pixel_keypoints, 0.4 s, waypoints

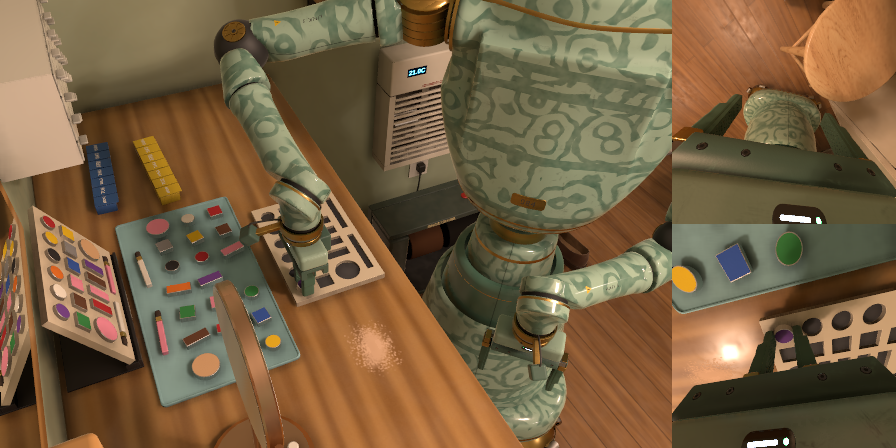R -55 101 1074, -1 71 70, -40 -65 65, 25. L 324 267 1109, -1 71 70, -93 -26 25, 110. Base. Camera 1651, 1 -71 -70

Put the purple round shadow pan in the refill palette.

R466513502473596504465572500 L693661500 B500500500
